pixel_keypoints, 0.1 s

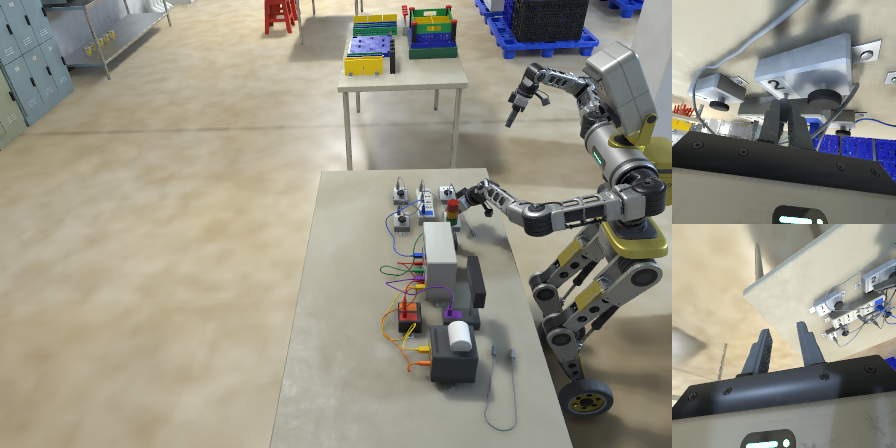R 686 -403 1992, -27 75 60, -37 50 -78, 34. L 440 -57 1935, -44 31 84, -70 47 -54, 12. Base. Camera 1208, -7 -80 -60

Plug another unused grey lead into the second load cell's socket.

L633462502611480503614477500 B500500500
